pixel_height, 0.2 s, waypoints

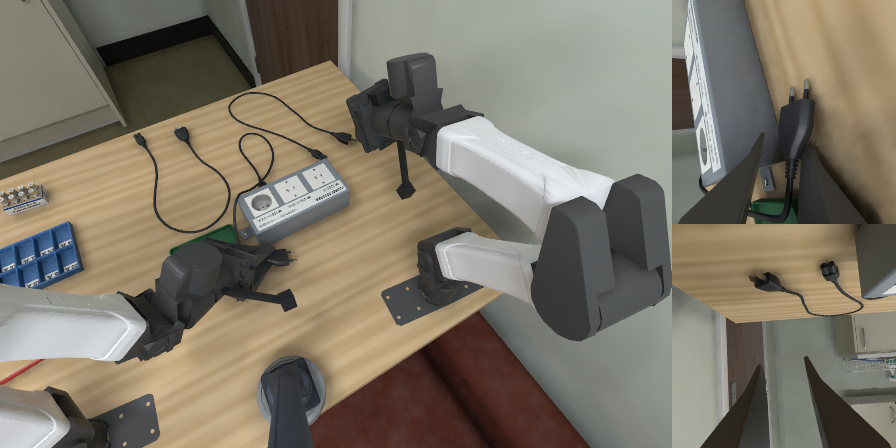R 58 513 523, -44 52 73, -82 11 -56, 31. L -123 605 304, 29 53 79, -17 85 -50, 30. Camera 631, 0 85 53, 100 0 0

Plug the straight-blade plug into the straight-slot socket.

R360130108485495485501 L267257026500500500500
